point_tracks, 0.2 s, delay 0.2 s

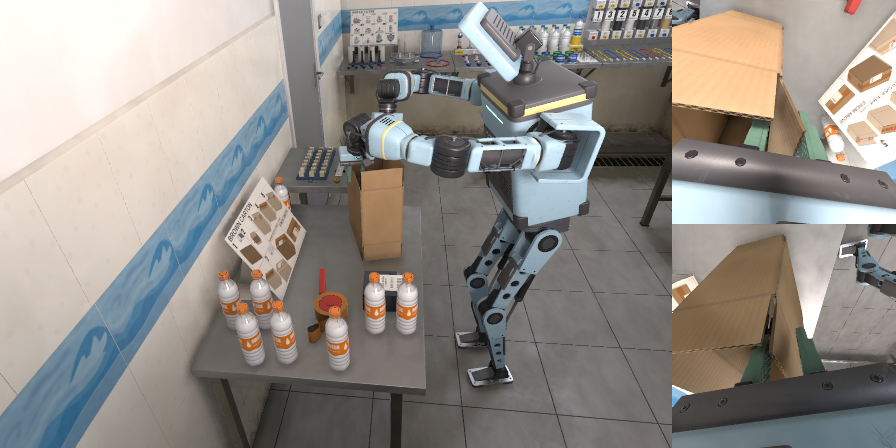R 191 -301 1654, -2 97 23, 99 -1 11, 30. L 66 -159 1479, -1 67 75, -100 6 -7, 30. Base. Camera 1044, -7 -83 -56
0: (386.3, 112.0, 1.626)
1: (378.4, 144.3, 1.651)
2: (391.2, 144.5, 1.657)
10: (355.8, 148.7, 1.390)
11: (346.9, 177.0, 1.477)
12: (361.4, 176.1, 1.481)
base: (0.000, 0.000, 0.000)

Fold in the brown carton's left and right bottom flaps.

0: (386.8, 102.0, 1.618)
1: (378.9, 134.6, 1.643)
2: (391.8, 134.8, 1.649)
10: (356.5, 139.2, 1.362)
11: (347.3, 168.5, 1.450)
12: (362.1, 167.7, 1.453)
